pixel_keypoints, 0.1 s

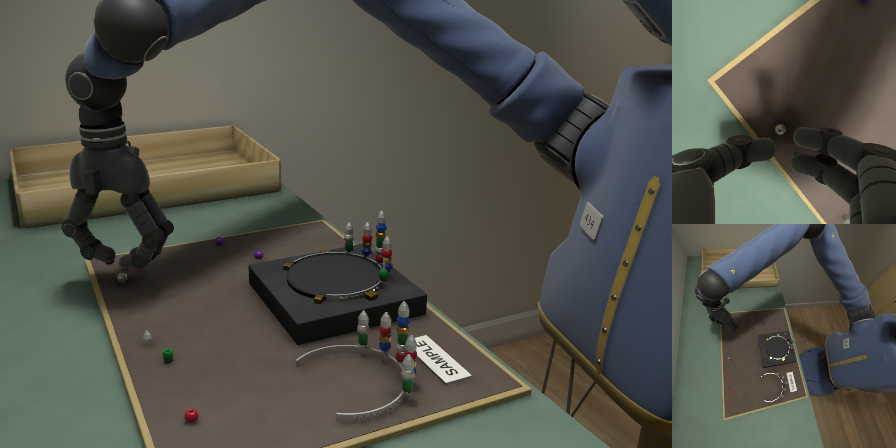R -314 56 1030, 1 93 37, 97 8 -21, 17, tips 0 -20 158, 15 19 160, -15 19 160. Base. Camera 1262, 0 -93 -37

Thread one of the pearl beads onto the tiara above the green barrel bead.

R274455507271568507297572506t500500500i500500500m500500500 B500500500
